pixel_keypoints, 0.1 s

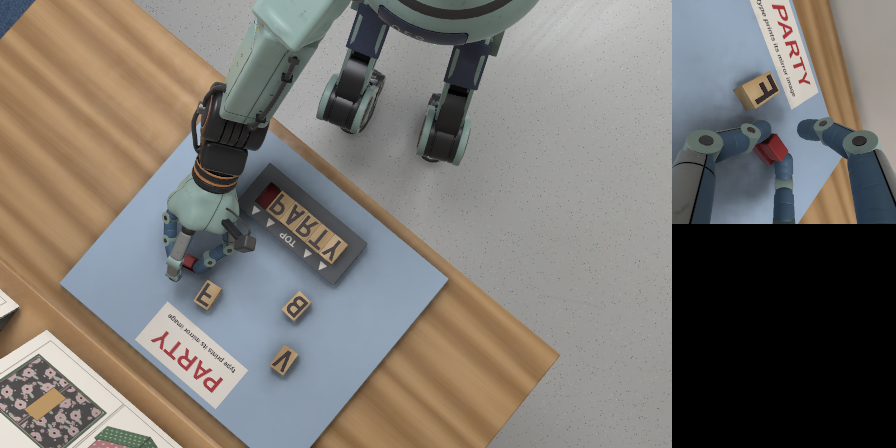R -210 53 1340, -34 74 58, -92 -15 -36, 29, tips 0 -22 147, 20 11 147, -20 12 147. Base. Camera 1386, 0 -12 -99

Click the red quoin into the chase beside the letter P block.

R371458500361559498335554501t500506497i493496496m508495497
